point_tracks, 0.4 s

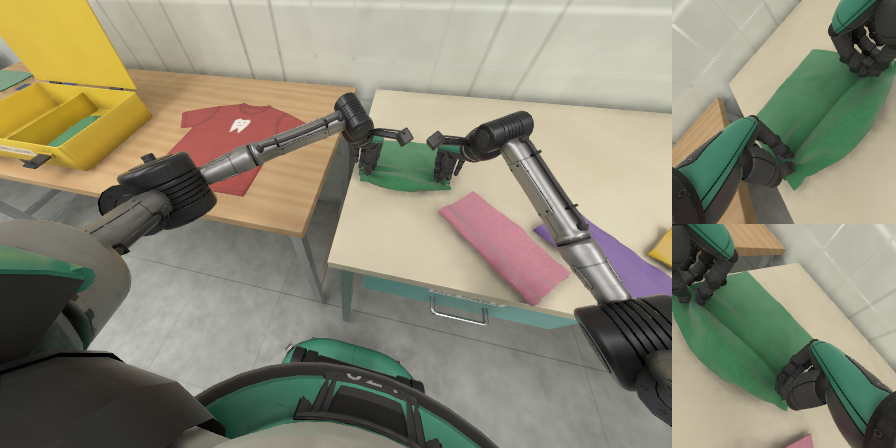R 276 -125 601, 3 59 80, 1 -80 59, 0, tips 16 43 122, 17 57 126, 3 54 124, -13 49 122, -27 51 109. L 95 -157 630, 1 60 80, -46 72 -53, 0, tips 15 -35 125, 21 -51 126, 8 -50 126, -13 -47 121, -28 -49 109. Base. Head 14 49. Camera 1265, -4 -55 -83
0: (456.0, 136.0, 0.504)
1: (439.0, 179.1, 0.595)
2: (437.1, 174.0, 0.607)
3: (0.016, 0.043, 0.122)
4: (0.017, 0.057, 0.126)
5: (0.003, 0.054, 0.124)
6: (-0.013, 0.049, 0.122)
7: (-0.027, 0.051, 0.109)
10: (374.4, 127.3, 0.534)
11: (367.4, 169.5, 0.625)
12: (370.1, 165.2, 0.636)
13: (0.015, -0.035, 0.125)
14: (0.021, -0.051, 0.126)
15: (0.008, -0.050, 0.126)
16: (-0.013, -0.047, 0.121)
17: (-0.028, -0.049, 0.109)
base: (0.000, 0.000, 0.000)
head: (0.248, 0.849)

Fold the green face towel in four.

0: (455.7, 136.1, 0.506)
1: (439.9, 181.6, 0.591)
2: (436.1, 172.1, 0.613)
3: (0.016, 0.027, 0.123)
4: (0.020, 0.069, 0.125)
5: (0.004, 0.070, 0.125)
6: (-0.013, 0.071, 0.123)
7: (-0.029, 0.072, 0.110)
10: (374.2, 127.6, 0.535)
11: (366.2, 171.3, 0.622)
12: (371.0, 163.8, 0.641)
13: (0.015, -0.027, 0.124)
14: (0.021, -0.068, 0.126)
15: (0.005, -0.071, 0.126)
16: (-0.013, -0.072, 0.124)
17: (-0.029, -0.070, 0.111)
